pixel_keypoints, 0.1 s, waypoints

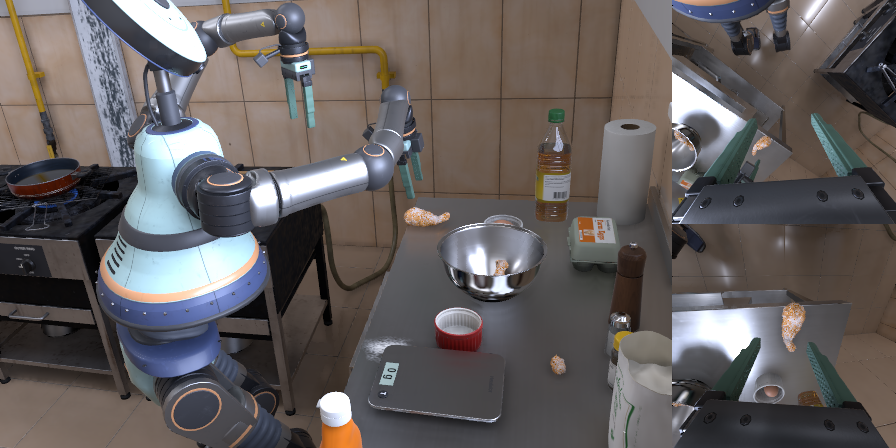R 191 -96 1634, 25 80 55, 34 -60 72, 68. L -80 -250 1582, 9 89 45, -49 -35 80, 80. Camera 799, -9 -89 -45

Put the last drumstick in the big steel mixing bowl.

R568397523572474525583443521 L459265500
